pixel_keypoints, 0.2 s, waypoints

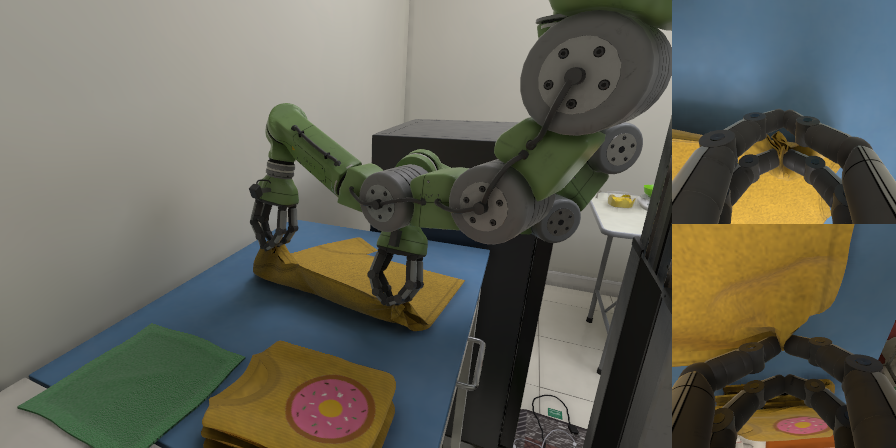R 106 146 762, -21 98 0, 84 18 -52, 0, tips 18 -9 143, 18 7 143, -18 5 143, -18 -5 143. L -145 40 871, -17 95 25, -88 -26 40, 0, tips 18 4 147, 18 -5 148, -18 -9 145, -18 7 144. Base. Camera 488, -1 -94 -35

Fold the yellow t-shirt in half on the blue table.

R568517509551604508560608508t500523487i500467478m500468478r500532478 L448441517437516517443520516t500470479i500545464m500538474r500463474 B500500500
